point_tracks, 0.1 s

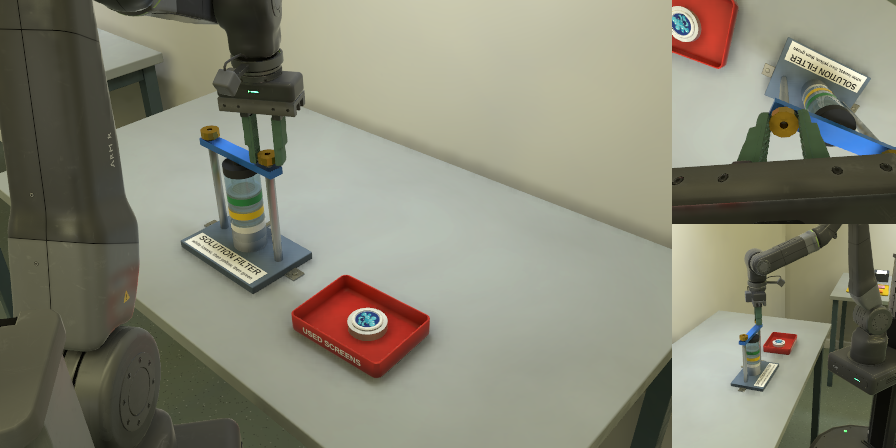R -99 -100 1013, 4 83 55, -96 -12 25, 28. Camera 668, -4 -84 -55
0: (258.0, 74.3, 0.947)
1: (282.3, 155.0, 1.007)
2: (251.0, 151.9, 1.019)

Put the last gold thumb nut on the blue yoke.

0: (257.5, 74.7, 0.947)
1: (270.6, 156.0, 1.007)
2: (261.7, 151.6, 1.019)
